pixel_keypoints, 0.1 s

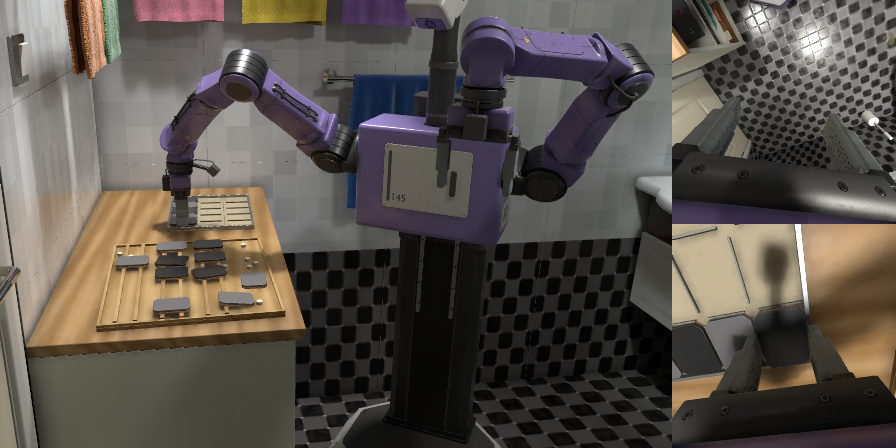R -405 -17 1754, -3 94 33, 18 33 -93, 52. L 222 -66 1065, -3 95 33, 92 15 -36, 94. Base. Camera 597, 3 -94 -33

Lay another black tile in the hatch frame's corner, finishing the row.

R345425501347484503346499498 L643326500 B500500500
